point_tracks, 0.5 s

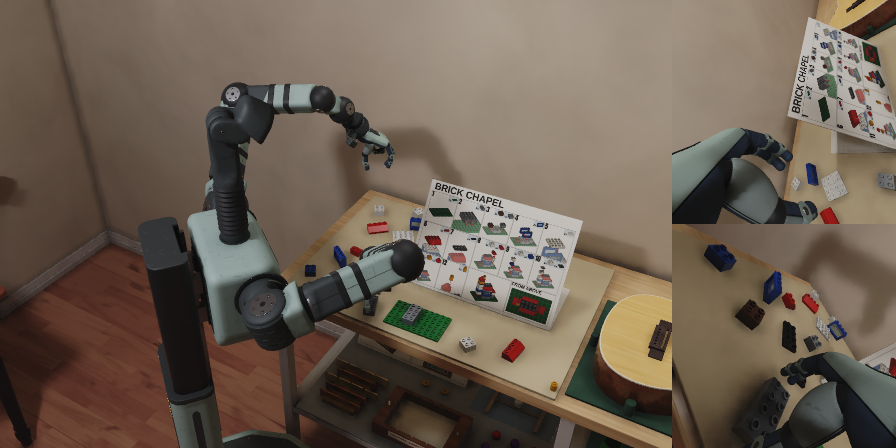R 95 207 1943, 3 82 58, 22 -57 79, 78, tips 12 -6 104, 20 85 106, 5 84 105, -8 34 55. L 114 -162 1955, 2 81 58, -96 17 -21, 45, tips 12 -10 104, 20 -68 105, 5 -68 105, -9 -34 55. Base. Camera 1335, -2 -81 -58
0: (369.4, 264.5, 1.874)
1: (366.3, 310.7, 1.905)
2: (372.7, 287.3, 1.982)
3: (0.012, -0.006, 0.104)
4: (0.020, 0.085, 0.106)
5: (0.005, 0.084, 0.105)
6: (-0.008, 0.034, 0.055)
10: (377.1, 125.0, 1.885)
11: (365.2, 165.9, 1.948)
12: (387.8, 162.2, 1.962)
13: (0.012, -0.010, 0.104)
14: (0.020, -0.068, 0.105)
15: (0.005, -0.068, 0.105)
16: (-0.009, -0.034, 0.055)
base: (0.000, 0.000, 0.000)

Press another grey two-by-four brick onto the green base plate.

0: (369.7, 266.3, 1.878)
1: (366.5, 311.7, 1.911)
2: (372.5, 289.8, 1.984)
3: (0.012, -0.001, 0.104)
4: (0.020, 0.082, 0.106)
5: (0.005, 0.080, 0.105)
10: (377.2, 125.0, 1.885)
11: (365.2, 165.9, 1.948)
12: (387.8, 162.2, 1.962)
